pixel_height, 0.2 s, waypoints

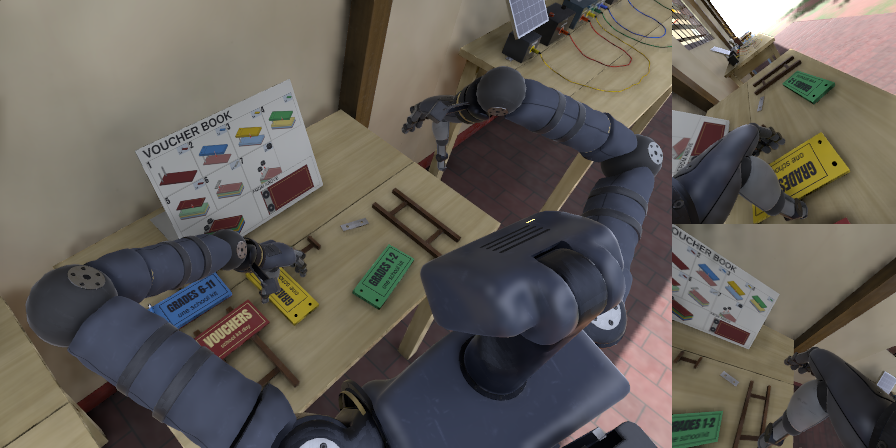R 236 616 712, 0 100 0, -47 0 88, 96, tips 15 -12 123, 21 106 124, 4 106 125, -13 107 122, -28 104 102. L -26 893 549, 8 100 -5, -71 2 -70, 87, tips 15 4 124, 21 -98 125, 4 -98 125, -12 -98 122, -27 -95 107. Base. Camera 928, 8 77 63, 100 -10 0

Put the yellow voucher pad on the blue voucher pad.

R424145311 L282285025t500500500i500500500m500500500r500500500l499497498 B500500500
